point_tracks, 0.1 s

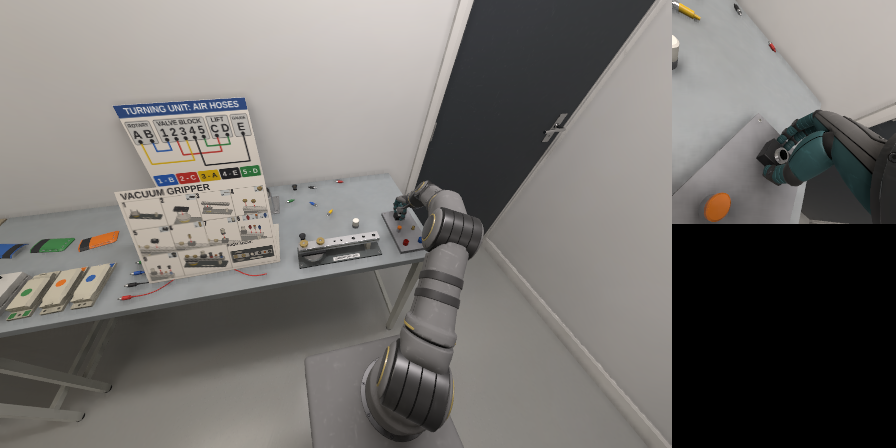R 257 -40 913, 0 69 72, -20 -71 68, 33, tips 13 16 104, 18 62 105, 3 62 105. Base. Camera 1517, 0 -69 -72
0: (404.5, 189.7, 0.826)
1: (400.5, 217.7, 0.895)
2: (395.5, 208.9, 0.931)
3: (0.013, 0.016, 0.104)
4: (0.018, 0.062, 0.105)
5: (0.003, 0.062, 0.105)
base: (0.000, 0.000, 0.000)

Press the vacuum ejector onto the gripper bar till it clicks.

0: (404.4, 190.3, 0.829)
1: (400.1, 217.5, 0.900)
2: (395.8, 210.1, 0.930)
3: (0.013, 0.020, 0.104)
4: (0.018, 0.057, 0.105)
5: (0.003, 0.057, 0.105)
